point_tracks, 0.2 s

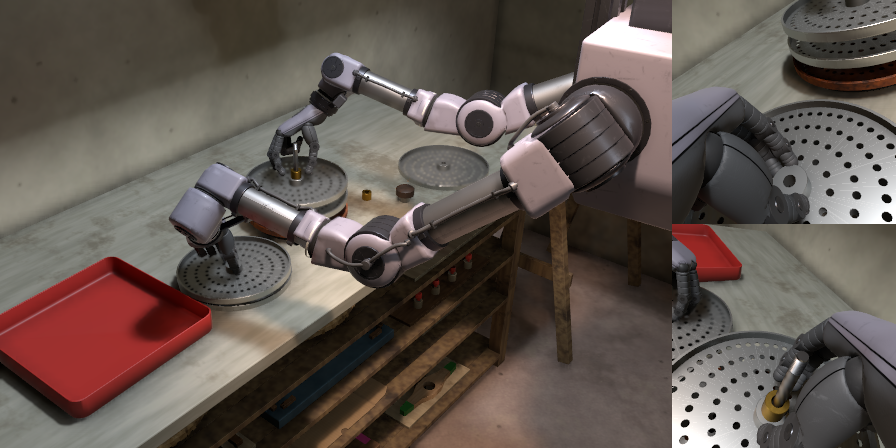R -86 -116 1619, 0 97 22, -100 0 -2, 40, tips 15 20 124, 23 75 125, 5 75 125, -11 40 66, -27 38 59. L -199 73 1471, 27 75 60, 32 52 -79, 23, tips 16 -24 124, 22 -62 125, 5 -62 125, -12 -43 56, -28 -40 50. Base. Camera 866, -1 -85 -52
0: (293.5, 111.1, 1.592)
1: (308.4, 168.1, 1.619)
2: (280.1, 168.2, 1.618)
3: (0.015, 0.020, 0.124)
4: (0.023, 0.075, 0.125)
5: (0.005, 0.075, 0.125)
6: (-0.011, 0.040, 0.066)
7: (-0.027, 0.038, 0.059)
10: (208.5, 213.7, 1.399)
11: (234.1, 267.1, 1.454)
12: (229.3, 254.7, 1.488)
13: (0.016, -0.024, 0.124)
14: (0.022, -0.062, 0.125)
15: (0.005, -0.062, 0.125)
16: (-0.012, -0.043, 0.056)
17: (-0.028, -0.040, 0.050)
base: (0.000, 0.000, 0.000)

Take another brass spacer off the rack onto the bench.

0: (293.6, 110.9, 1.592)
1: (308.2, 167.9, 1.620)
2: (280.3, 168.0, 1.619)
3: (0.015, 0.021, 0.124)
4: (0.023, 0.074, 0.125)
5: (0.005, 0.073, 0.125)
6: (-0.012, 0.041, 0.065)
10: (208.7, 215.0, 1.400)
11: (233.7, 266.2, 1.461)
12: (230.6, 258.2, 1.483)
13: (0.018, -0.046, 0.117)
14: (0.020, -0.049, 0.121)
15: (0.005, -0.055, 0.122)
